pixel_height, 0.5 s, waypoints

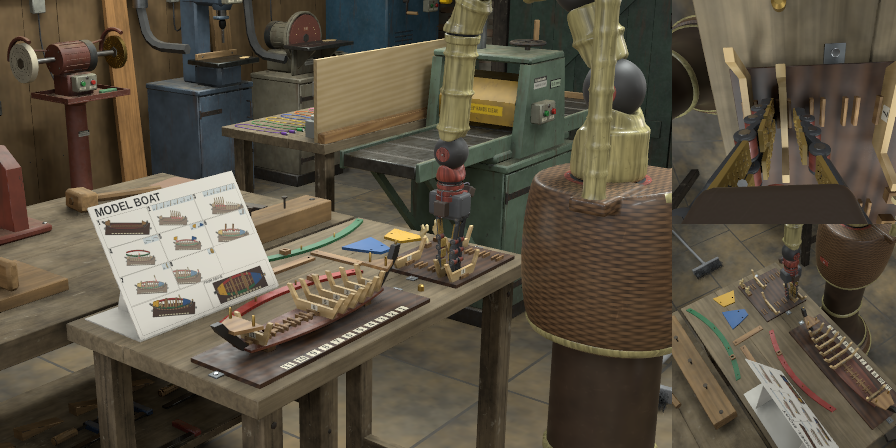R 273 798 2281, 0 100 0, -77 0 63, 22. Camera 828, 0 29 96, 100 0 0

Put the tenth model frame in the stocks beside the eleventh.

R447261030500500500478
